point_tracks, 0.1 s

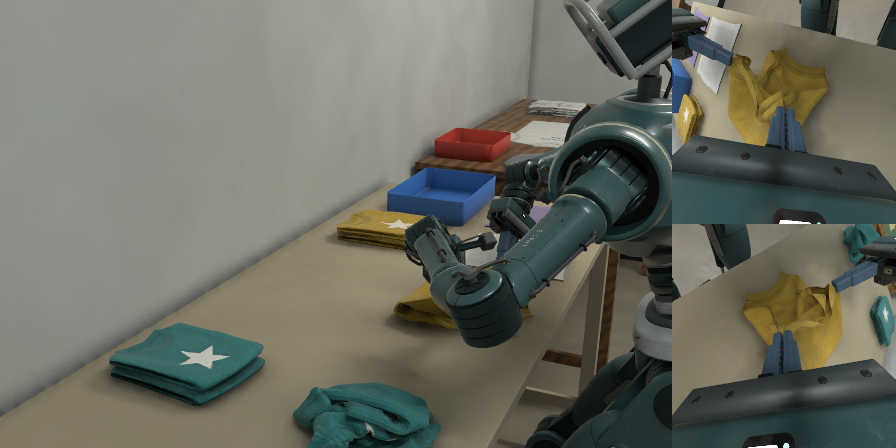R 339 77 1710, -29 87 -41, -65 -49 -58, 2. L 243 126 1561, 44 50 75, -6 85 -53, 2. Base. Camera 676, 0 -95 -30
0: (513.6, 210.0, 1.759)
1: (504.6, 263.1, 1.716)
2: (498.9, 258.1, 1.703)
10: (443.8, 261.0, 1.471)
11: (465.8, 296.1, 1.555)
12: (465.6, 285.7, 1.566)
base: (0.000, 0.000, 0.000)

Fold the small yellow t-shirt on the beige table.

0: (514.2, 210.4, 1.760)
1: (505.3, 263.4, 1.717)
2: (500.2, 258.6, 1.704)
10: (443.1, 261.6, 1.469)
11: (465.5, 296.2, 1.554)
12: (465.5, 286.4, 1.564)
